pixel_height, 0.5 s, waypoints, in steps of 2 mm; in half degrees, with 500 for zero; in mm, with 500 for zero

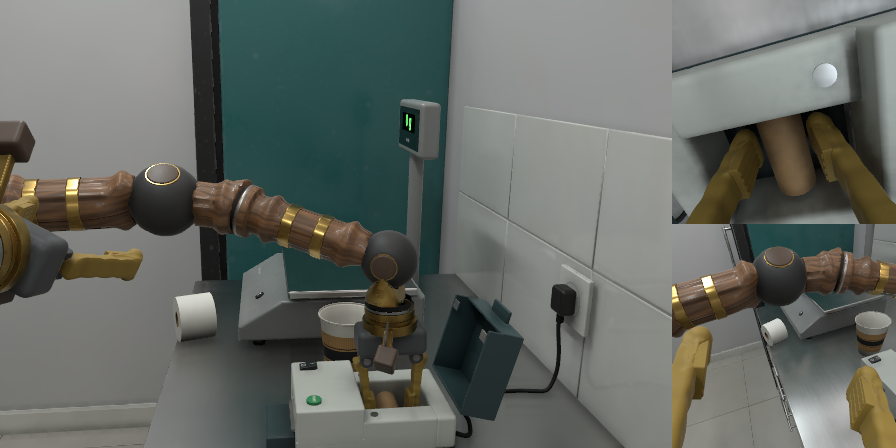R -243 152 551, 12 20 97, 90 40 -19, 100. L 77 431 721, 4 100 0, -99 4 -12, 35. Camera 1376, 0 24 97, 100 -1 0

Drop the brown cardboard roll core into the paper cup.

R075237612 L390396482500500500489
